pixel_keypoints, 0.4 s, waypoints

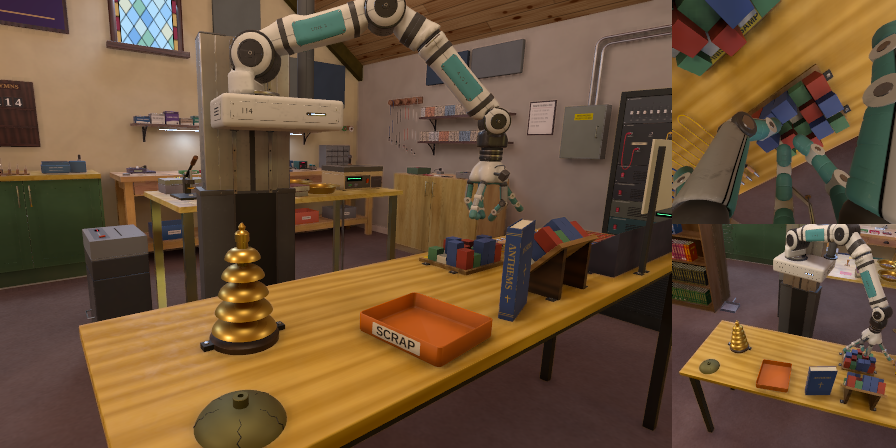R 416 -25 1129, -2 98 20, -60 -17 78, 22, tips 0 -19 147, 112 -37 129, 11 15 147, -11 16 147, -113 -37 129. Camera 1055, 2 -98 -19

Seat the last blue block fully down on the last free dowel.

R650444507650508513642505500t500512496i499501501m494491496r507491496l502500501
